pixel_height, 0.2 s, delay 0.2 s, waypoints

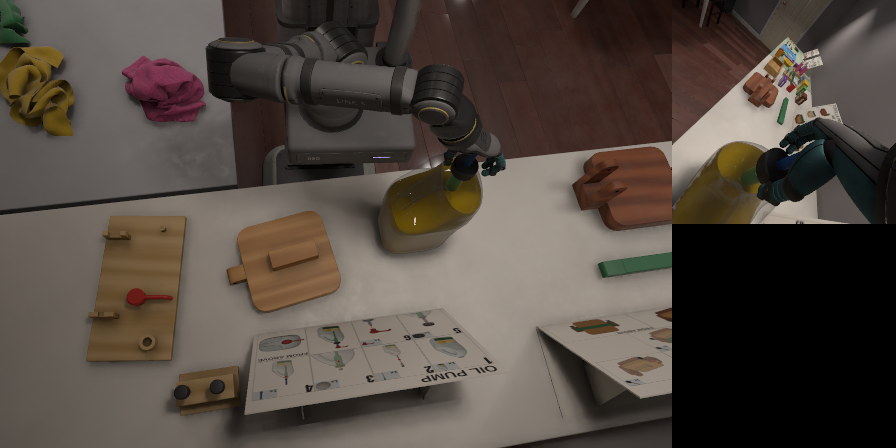R 270 695 378, -1 100 1, 99 1 -13, 54, tips 12 6 105, 17 72 106, 3 73 105. Base. Camera 1020, 6 93 35, 100 -6 0

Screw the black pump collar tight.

R466163324500381500501t500499500i501501500m500501500 B500500501
